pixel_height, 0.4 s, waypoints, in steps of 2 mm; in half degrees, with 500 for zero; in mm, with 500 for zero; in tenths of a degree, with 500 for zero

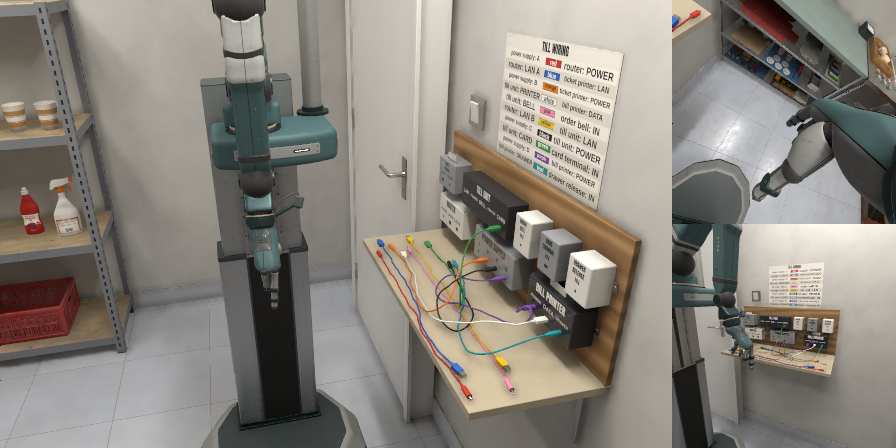R -156 628 1070, 5 95 31, 2 31 -95, 72, tips 15 -12 123, 15 105 124, 7 44 75. Base. Camera 1664, -1 41 91, 100 3 0

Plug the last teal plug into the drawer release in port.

R275283517500499500499t500500500i500500500m500500500 B430500500
